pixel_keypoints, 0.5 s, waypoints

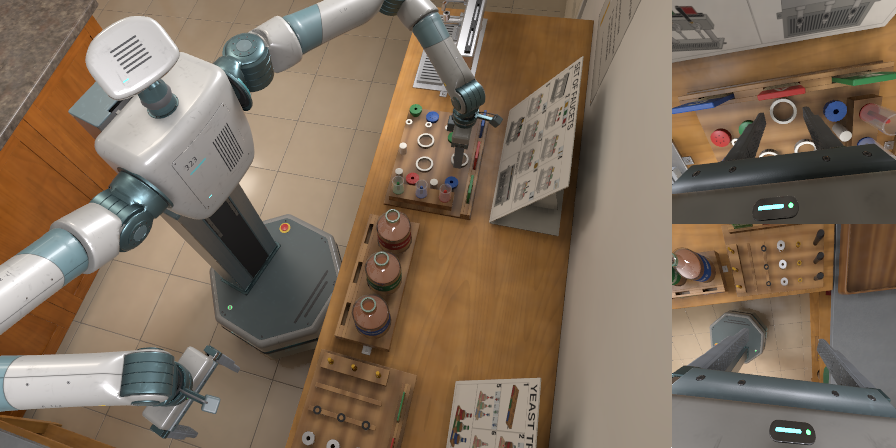R -242 340 955, 14 44 89, -52 80 -31, 128. L 381 -215 1508, 14 45 88, -28 87 -40, 70. Base. Camera 1345, -14 -44 -89

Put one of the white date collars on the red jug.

R351745500398708500353811500 L625367517 B500500500
